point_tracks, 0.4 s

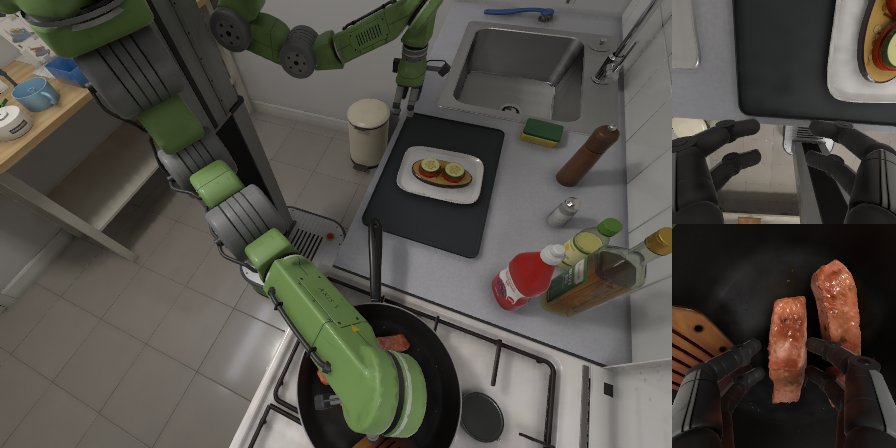R 71 302 539, 9 50 86, -16 -84 51, 49, tips 18 -33 146, 18 32 146, -18 32 146, -18 -32 146. L 202 -332 864, 9 51 86, -34 82 -45, 48, tips 19 32 131, 18 -32 131, -18 -32 131, -18 31 131. Base. Camera 681, -9 -51 -86
0: (376.9, 391.7, 0.435)
1: (379.7, 416.0, 0.521)
2: (370.7, 372.1, 0.556)
3: (0.018, -0.033, 0.146)
4: (0.018, 0.032, 0.146)
5: (-0.018, 0.032, 0.146)
6: (-0.018, -0.032, 0.146)
10: (411.5, 66.1, 0.761)
11: (403.2, 114.0, 0.849)
12: (408.9, 98.7, 0.879)
13: (0.019, 0.032, 0.131)
14: (0.018, -0.032, 0.131)
15: (-0.018, -0.032, 0.131)
16: (-0.018, 0.031, 0.131)
base: (0.000, 0.000, 0.000)

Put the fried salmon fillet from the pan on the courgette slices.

0: (376.9, 391.6, 0.436)
1: (379.0, 412.3, 0.525)
2: (371.4, 375.3, 0.554)
3: (0.018, -0.025, 0.146)
4: (0.018, 0.025, 0.146)
5: (-0.018, 0.024, 0.146)
6: (-0.018, -0.024, 0.146)
10: (411.5, 66.0, 0.761)
11: (403.3, 114.0, 0.848)
12: (409.0, 98.5, 0.879)
13: (0.019, 0.031, 0.131)
14: (0.018, -0.031, 0.131)
15: (-0.018, -0.031, 0.131)
